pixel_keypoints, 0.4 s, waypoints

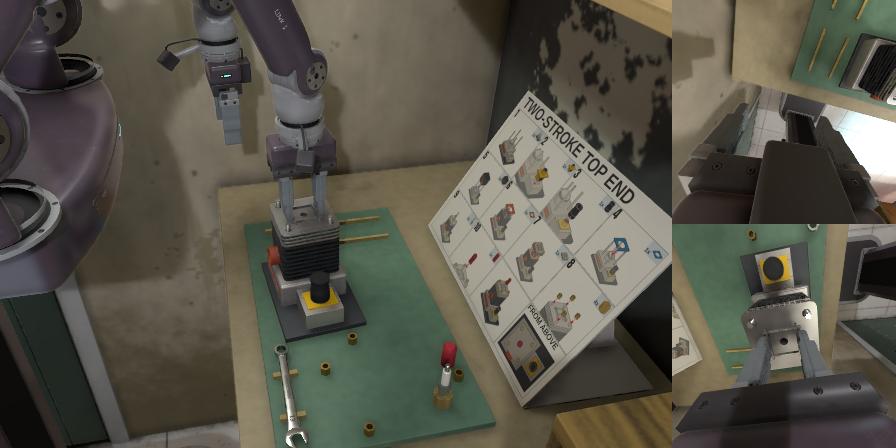R -51 -26 912, 0 81 58, -95 18 -25, 39. L -191 -177 1035, 0 81 58, 30 56 -78, 94. Base. Camera 677, 0 -81 -58

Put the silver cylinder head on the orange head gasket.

R464373501488470502444482499 L385252500398371500388331500 B500500500
